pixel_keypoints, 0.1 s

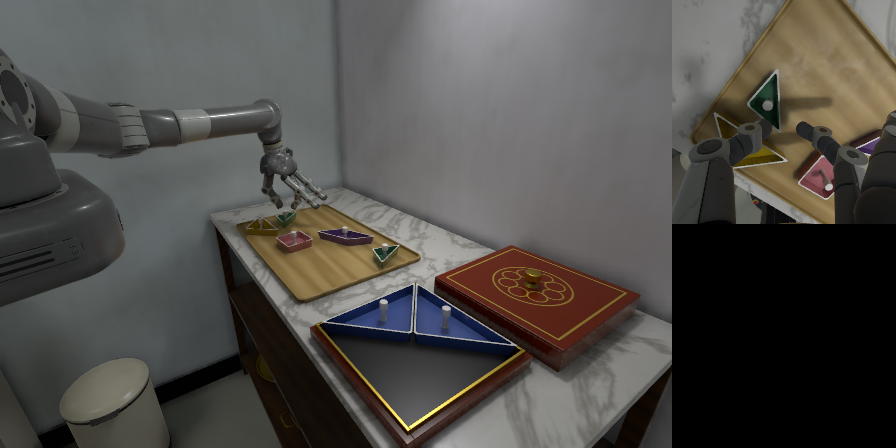R -164 -70 1116, 14 86 49, 92 7 -38, 31, tips 0 -28 176, 30 125 157, 0 26 178, -30 124 157. Camera 1241, -5 -92 -38

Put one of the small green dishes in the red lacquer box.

R440415520439463521455464521t500500500i500500500m500500500r500500500
